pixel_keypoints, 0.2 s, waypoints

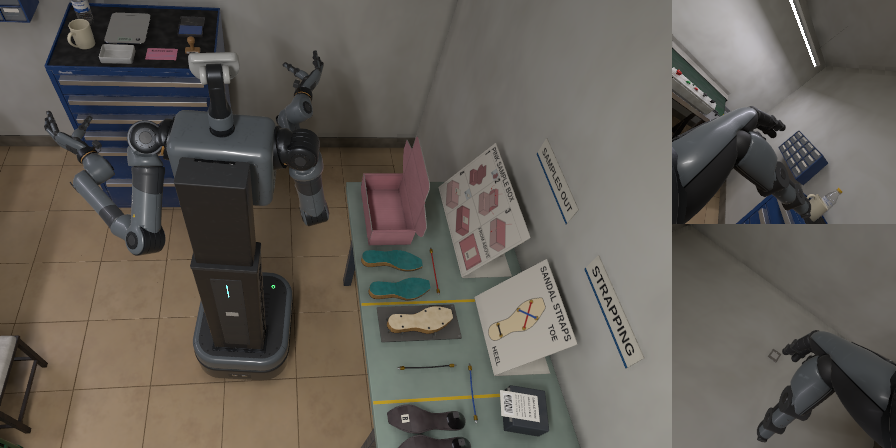R -125 -586 1778, -49 -79 37, 86 -39 32, 96, tips 17 -13 122, 29 106 123, 6 107 125, -18 107 121. L -895 -355 1662, -14 -89 44, 95 1 32, 96, tips 17 13 122, 29 -106 123, 6 -107 125, -18 -107 121. Base. Camera 1543, 9 -57 -82

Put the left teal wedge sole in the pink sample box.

R480290500 L231385500 B500500433
